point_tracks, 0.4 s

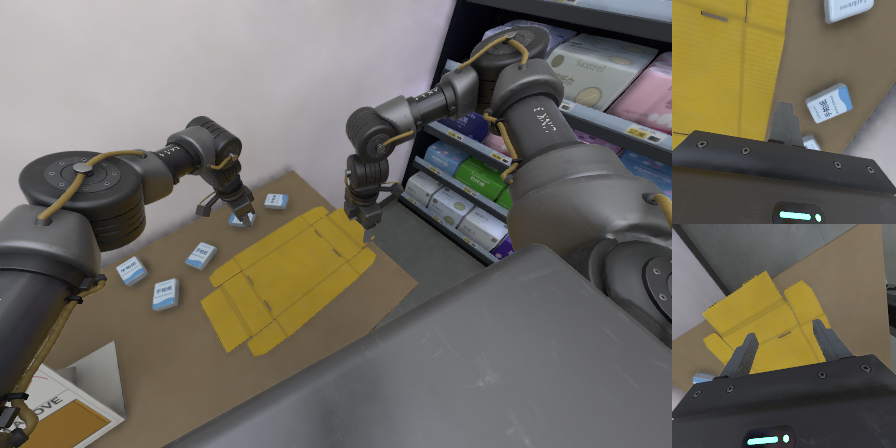R 67 9 668, 0 60 80, 42 73 -55, 76. L -271 -7 715, 0 60 80, -66 -61 45, 0. Base. Camera 664, 0 -60 -80
0: (362.4, 196.9, 0.572)
1: (350.9, 214.2, 0.694)
2: (366.9, 239.1, 0.641)
10: (231.5, 193.1, 0.619)
11: (243.8, 218.9, 0.719)
12: (247.0, 222.8, 0.710)
base: (0.000, 0.000, 0.000)

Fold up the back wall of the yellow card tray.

0: (345.7, 203.2, 0.587)
1: (330.2, 223.8, 0.698)
2: (358.7, 238.5, 0.667)
10: (234.4, 198.1, 0.635)
11: (246.0, 222.5, 0.736)
12: (249.2, 226.5, 0.727)
